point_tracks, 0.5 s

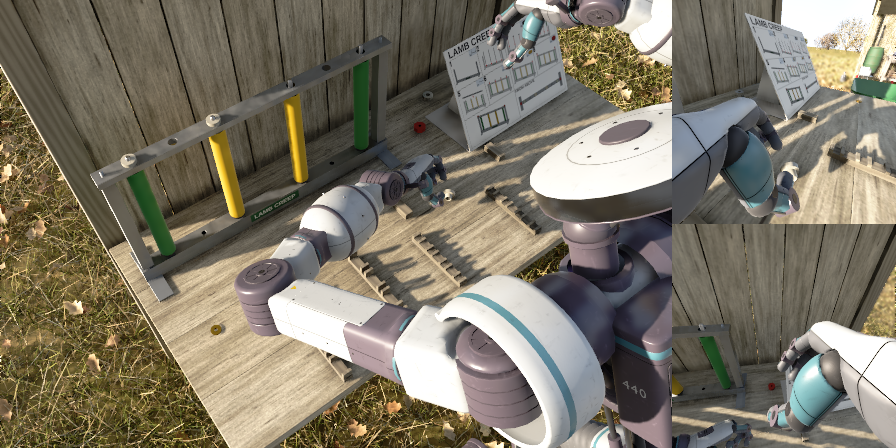R 375 -388 1396, -43 61 67, -18 -78 60, 53, tips 21 20 153, 33 97 155, 9 90 153. L 286 -95 1666, 66 44 61, -15 87 -46, 22, tips 24 -28 134, 25 -87 135, 9 -54 93. Base. Camera 1326, -4 -60 -80
0: (537.7, 3.6, 1.316)
1: (508.8, 59.2, 1.374)
2: (497.7, 39.2, 1.418)
3: (0.021, 0.020, 0.153)
4: (0.033, 0.097, 0.155)
5: (0.009, 0.090, 0.153)
10: (416.2, 165.0, 1.593)
11: (441.8, 194.0, 1.657)
12: (443.0, 180.6, 1.676)
13: (0.024, -0.028, 0.134)
14: (0.025, -0.087, 0.135)
15: (0.009, -0.054, 0.093)
base: (0.000, 0.000, 0.000)

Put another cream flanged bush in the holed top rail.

0: (537.7, 3.6, 1.316)
1: (511.4, 63.9, 1.364)
2: (495.2, 35.0, 1.428)
3: (0.021, -0.013, 0.152)
4: (0.022, 0.129, 0.153)
5: (0.009, 0.055, 0.095)
10: (416.3, 165.0, 1.593)
11: (441.9, 194.0, 1.657)
12: (443.0, 180.7, 1.676)
13: (0.024, -0.028, 0.133)
14: (0.025, -0.088, 0.135)
